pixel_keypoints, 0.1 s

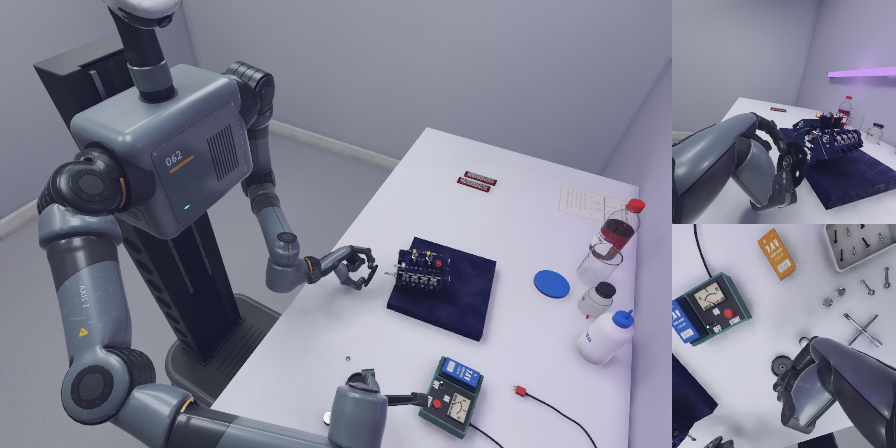R 56 288 742, 7 -35 94, -5 94 35, 0, tips 24 43 81, 23 47 124, 6 44 75, -13 40 67. L 81 126 972, 80 53 28, -38 81 -44, 12, tips 17 -26 108, 26 -64 110, 6 -45 63, -14 -43 56. Camera 832, 0 -71 -71

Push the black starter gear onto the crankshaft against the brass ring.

R528803500t501502500i500501500m500500500r500500500 L492540515532577511533567507t501495498i499506497m500500500r500500500
